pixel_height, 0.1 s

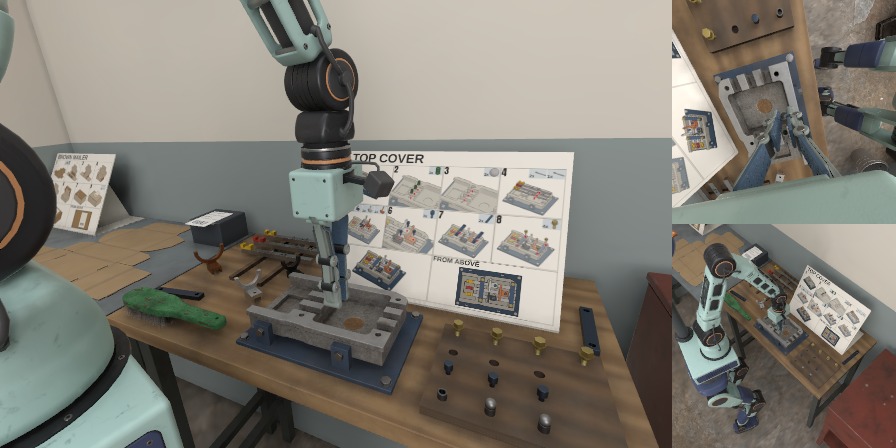R -16 259 432, 0 100 -1, -45 -1 -89, 11. Base. Camera 360, -2 34 94, 100 6 0

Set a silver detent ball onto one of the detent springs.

R314283097501500501498 B500500500
